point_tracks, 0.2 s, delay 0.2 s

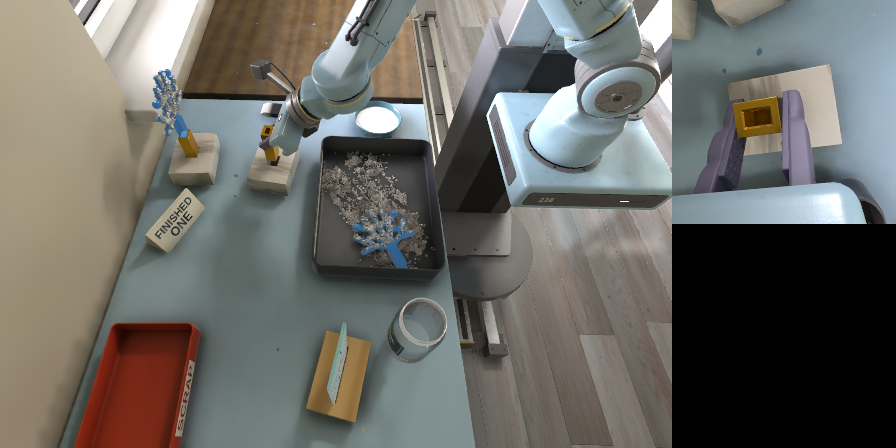R -125 -175 692, -71 25 66, 17 -85 50, 26. Base. Camera 614, 1 -51 -86
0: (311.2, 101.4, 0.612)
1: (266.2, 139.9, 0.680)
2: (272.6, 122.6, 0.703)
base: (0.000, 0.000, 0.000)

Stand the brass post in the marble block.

0: (310.9, 104.2, 0.619)
1: (268.2, 137.1, 0.693)
2: (270.9, 129.6, 0.703)
